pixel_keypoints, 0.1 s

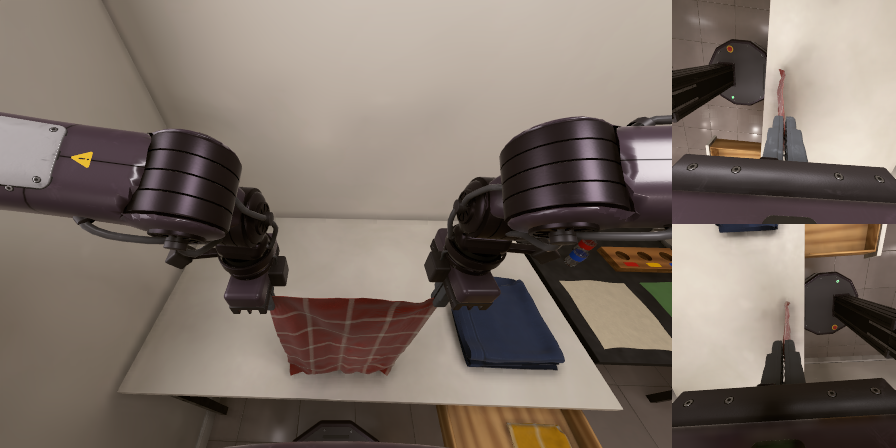R 179 128 416, 0 69 72, 0 72 -69, 2. L -119 136 424, 0 70 72, 0 -72 70, 2. Base. Head 0 46. Camera 1646, 0 -70 -72

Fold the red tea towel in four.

R623549551596598544600619537 L419556550436603543434623536 B500500500 E500501
